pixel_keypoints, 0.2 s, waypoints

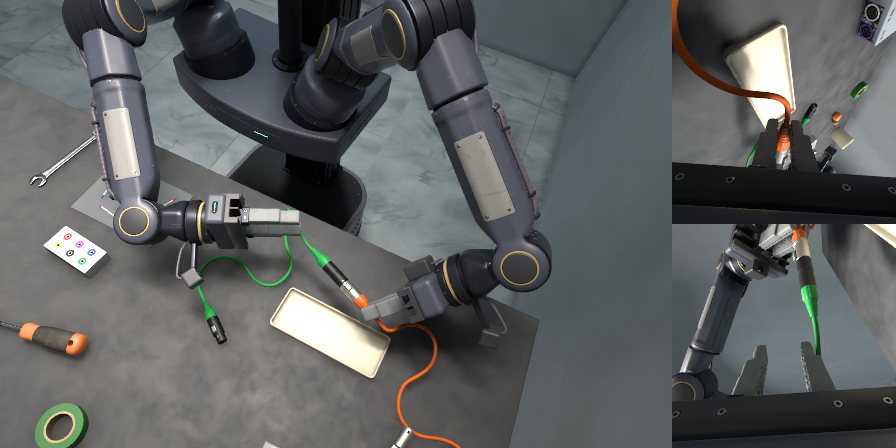R -67 -1 684, 100 1 5, -5 39 92, 34. L 56 129 664, -79 38 49, -47 15 -87, 12. Camera 721, 8 -53 -85

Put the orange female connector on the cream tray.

R374488481453477479455499481 L598591479528636508535627491
